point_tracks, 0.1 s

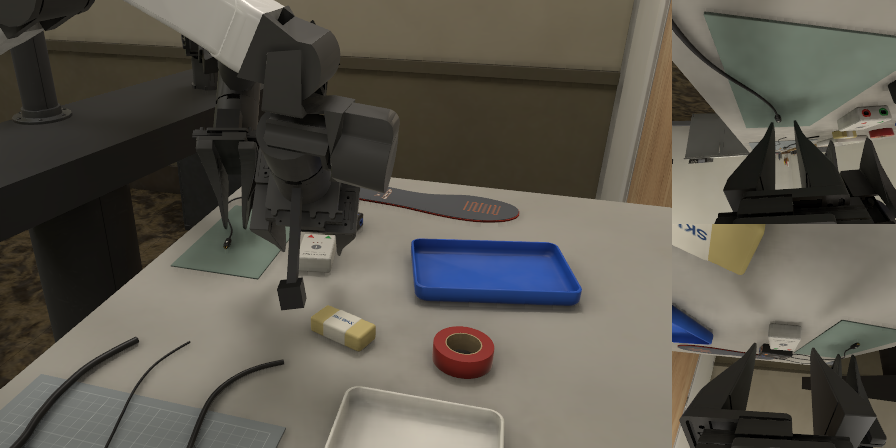R -29 25 706, 9 34 94, -99 -6 12, 62. L -132 -5 809, -2 94 -34, 100 1 -3, 22. Camera 1129, 0 -90 -43
0: (293.8, 206.6, 0.594)
1: (345.3, 247.2, 0.702)
2: (274.6, 242.8, 0.711)
10: (240.7, 137.1, 0.849)
11: (250.6, 218.9, 0.808)
12: (218.5, 218.7, 0.809)

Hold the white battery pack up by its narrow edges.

0: (294.4, 206.4, 0.595)
1: (345.8, 247.0, 0.702)
2: (275.2, 242.8, 0.712)
10: (240.4, 137.3, 0.849)
11: (250.4, 219.2, 0.808)
12: (218.2, 219.0, 0.809)
